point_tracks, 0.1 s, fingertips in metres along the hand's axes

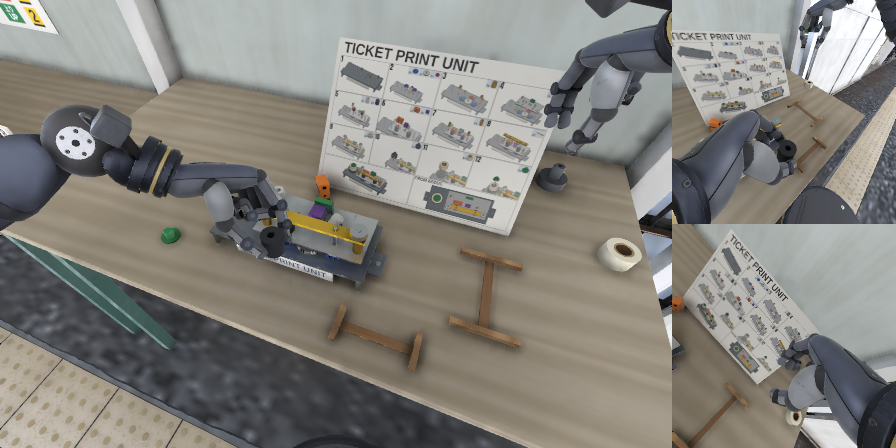R 287 -117 404, 0 64 77, 8 -77 64, 36, tips 15 21 125, 23 72 125, 6 73 125, -10 40 66, -21 39 59. L -83 21 418, 49 84 22, -72 54 -45, 12, tips 15 -28 124, 15 -65 126, 7 -45 62, -10 -43 56, -22 -42 51. Base. Head 0 50. Camera 1375, -1 -64 -77
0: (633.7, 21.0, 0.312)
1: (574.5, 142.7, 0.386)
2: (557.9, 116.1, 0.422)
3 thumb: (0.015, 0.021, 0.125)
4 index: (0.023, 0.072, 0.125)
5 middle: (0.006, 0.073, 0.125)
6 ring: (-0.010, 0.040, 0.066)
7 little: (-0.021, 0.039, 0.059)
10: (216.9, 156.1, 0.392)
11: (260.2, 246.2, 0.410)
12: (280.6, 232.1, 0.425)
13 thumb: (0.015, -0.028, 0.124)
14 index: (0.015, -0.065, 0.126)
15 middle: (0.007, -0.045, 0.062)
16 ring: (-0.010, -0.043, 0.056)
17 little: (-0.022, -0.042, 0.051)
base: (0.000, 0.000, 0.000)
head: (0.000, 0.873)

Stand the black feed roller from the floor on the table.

0: (633.3, 20.9, 0.312)
1: (574.2, 142.7, 0.386)
2: (557.5, 116.0, 0.422)
3 thumb: (0.015, 0.021, 0.124)
10: (224.8, 184.4, 0.425)
11: (268.1, 263.8, 0.447)
12: (279.6, 255.4, 0.456)
13 thumb: (0.016, -0.037, 0.122)
14 index: (0.016, -0.055, 0.123)
17 little: (-0.021, -0.042, 0.051)
